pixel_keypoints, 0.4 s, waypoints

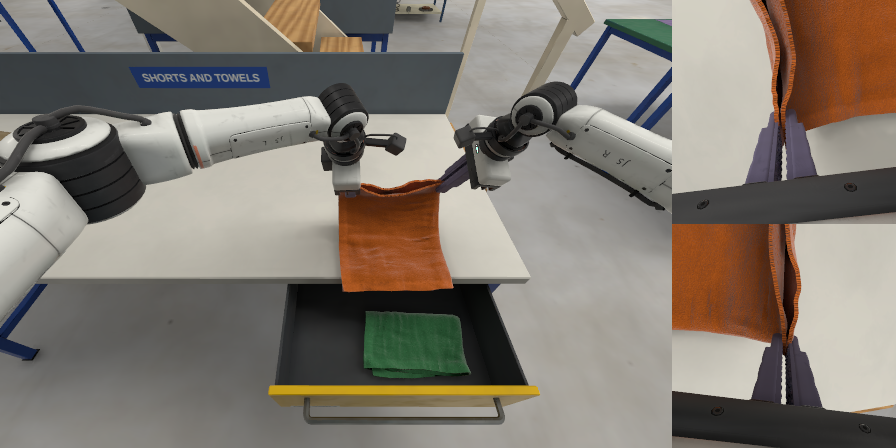R 248 -90 634, -19 29 94, 0 -96 29, 5. L 34 -79 631, 10 30 95, 0 95 -30, 6. Base. Head 0 49. Camera 1353, 0 -65 -76

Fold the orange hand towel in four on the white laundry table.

R638403504604445506604435502 L510408507513450508513440505 B500500500
